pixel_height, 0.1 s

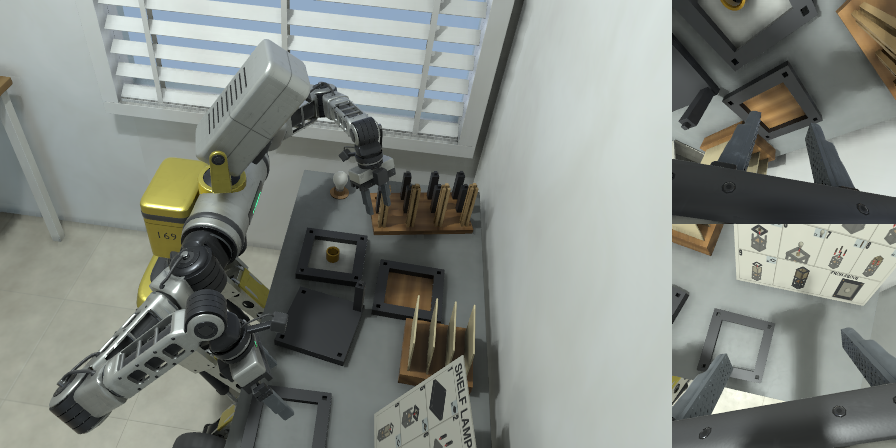R -60 912 517, 50 87 -7, 31 -25 -92, 110. L 158 1035 1115, 24 94 -24, 81 -5 59, 46. Base. Camera 1245, 3 70 71, 100 -5 0

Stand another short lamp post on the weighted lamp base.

R276385333500500500500 L380187222505520503500 B500500500
